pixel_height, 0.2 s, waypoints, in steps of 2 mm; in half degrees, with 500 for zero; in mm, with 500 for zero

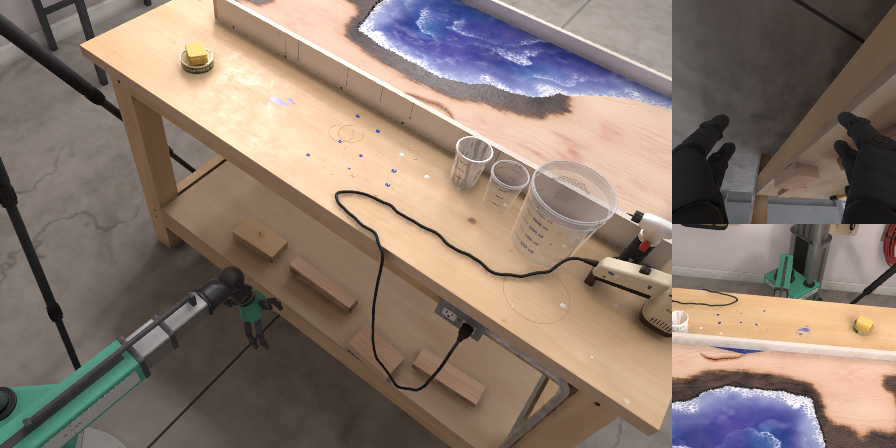R -79 1530 783, 41 91 -10, 24 0 97, 122, tips 19 -69 146, 18 69 147, -18 69 147, -18 -68 147. Camera 1870, 7 79 61, 100 -9 0

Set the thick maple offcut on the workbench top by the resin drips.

R283328170500509499500t500500500i500500500m500500500r500500500
